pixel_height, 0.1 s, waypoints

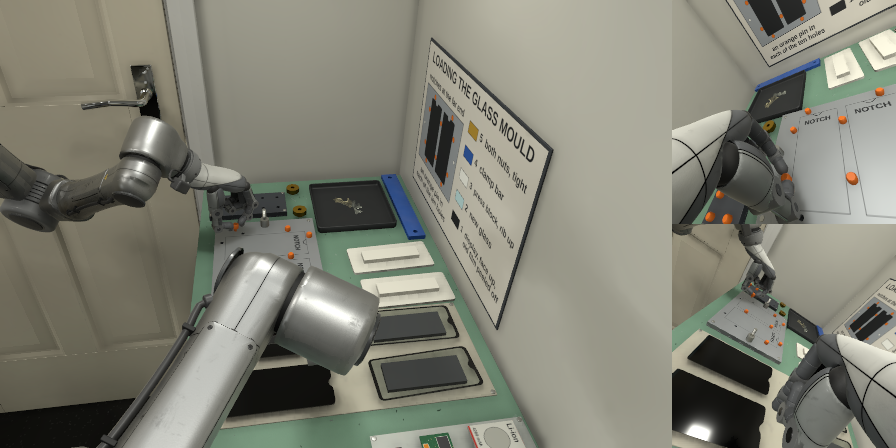R -10 519 444, 0 99 12, 2 -12 99, 0, tips 22 47 87, 19 51 134, 7 47 80, -11 44 72. L -181 578 791, 8 100 -2, -79 5 -61, 1, tips 18 -38 122, 19 -64 124, 7 -47 77, -11 -44 69. Base. Camera 611, 1 58 81, 100 -2 0

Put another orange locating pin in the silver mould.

R317345093500500500501t500501500i500501501m500500500r500500500 L238248033500499500499t500499499i500502499m500500500r500500499 B500500500
